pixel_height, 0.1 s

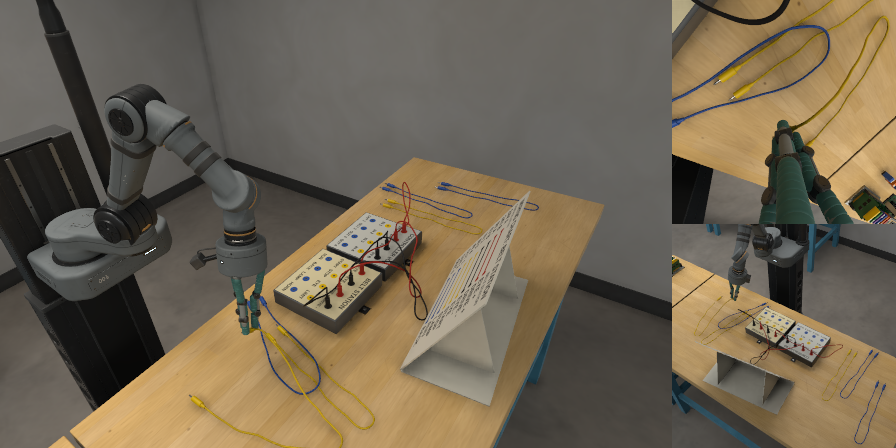R -229 725 697, -5 97 -24, 78 -11 -61, 13. Base. Camera 832, -3 56 83, 100 5 0

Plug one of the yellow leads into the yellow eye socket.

R260304128487503488487 B500500500
